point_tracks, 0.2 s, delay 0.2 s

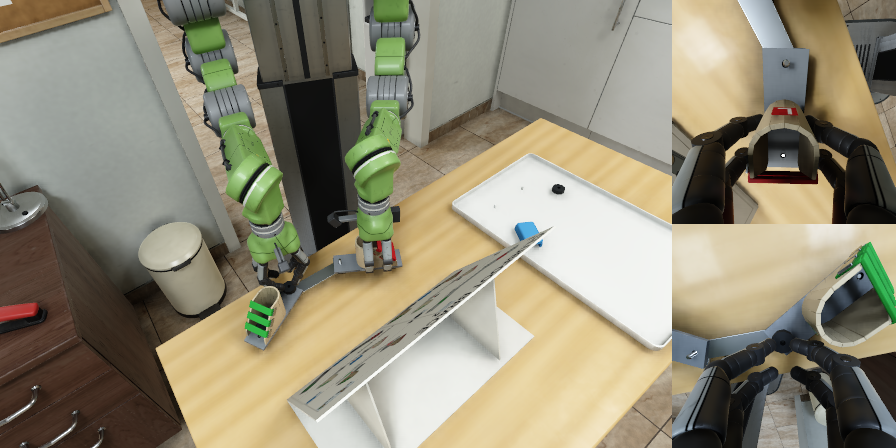R -106 108 834, 10 69 72, -91 35 -21, 14, tips 19 -16 146, 18 15 146, -18 15 146, -18 -15 146. L 85 68 869, 9 69 72, -5 -71 70, 39, tips 18 27 146, 18 -28 145, -18 -28 146, -18 27 145. Base. Camera 713, -10 -69 -72
0: (271.1, 236.7, 0.747)
1: (291.3, 272.3, 0.837)
2: (275.6, 278.6, 0.830)
3: (0.019, -0.016, 0.146)
4: (0.018, 0.015, 0.146)
5: (-0.018, 0.015, 0.146)
6: (-0.018, -0.015, 0.146)
10: (373.4, 215.1, 0.784)
11: (373.2, 244.3, 0.890)
12: (376.4, 265.4, 0.849)
13: (0.018, 0.027, 0.146)
14: (0.018, -0.028, 0.145)
15: (-0.018, -0.028, 0.146)
16: (-0.018, 0.027, 0.145)
base: (0.000, 0.000, 0.000)

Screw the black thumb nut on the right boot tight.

0: (279.8, 238.3, 0.749)
1: (298.0, 279.0, 0.830)
2: (284.3, 274.1, 0.842)
3: (0.018, -0.015, 0.146)
4: (0.018, 0.013, 0.146)
5: (-0.018, 0.014, 0.146)
6: (-0.018, -0.014, 0.146)
10: (373.6, 216.4, 0.786)
11: (373.6, 247.7, 0.888)
12: (376.1, 263.5, 0.857)
13: (0.018, -0.007, 0.129)
14: (0.018, 0.021, 0.118)
15: (-0.018, 0.022, 0.117)
16: (-0.018, -0.021, 0.117)
